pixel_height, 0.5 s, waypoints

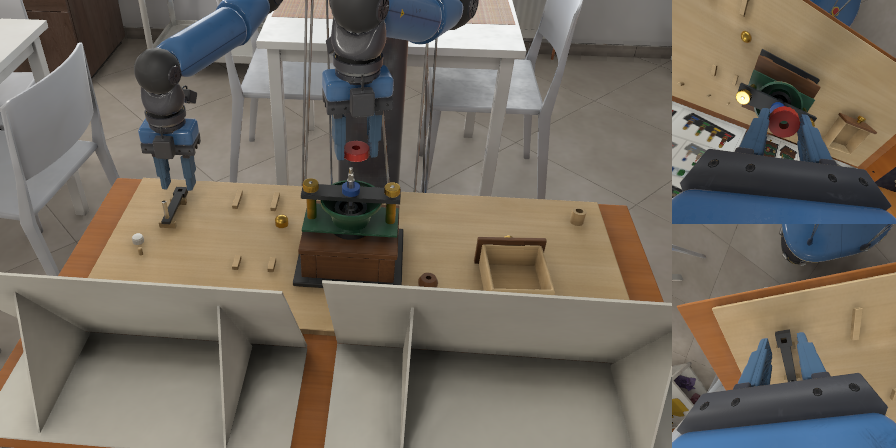R -298 735 1045, 0 100 0, 100 0 -9, 37. L 28 562 884, 0 100 -1, 99 0 16, 41. Base. Camera 787, 0 63 78, 100 0 0

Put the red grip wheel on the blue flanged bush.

R177180052 L350156218501500500490 B500500500
